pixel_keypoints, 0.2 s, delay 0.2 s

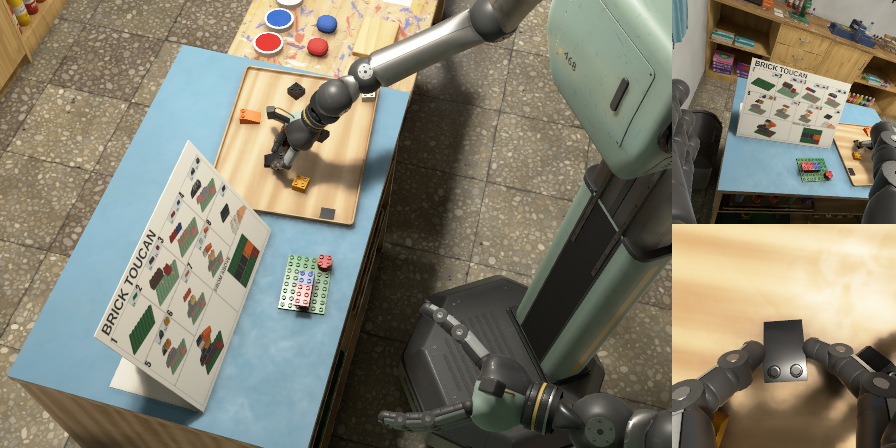R -136 -156 1699, -57 45 69, -3 -85 53, 27, tips 0 -23 145, 23 103 129, 0 22 147, -23 99 133. L 101 182 952, -88 -22 41, 35 -90 26, 126, tips 0 76 145, 23 -74 147, 0 -74 147, -23 -74 147. Base. Camera 2166, 2 -53 -85

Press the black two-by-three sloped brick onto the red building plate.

R468352496440402499440387494t500523491i500490508m500468485r500493506 L668754500 B500500500
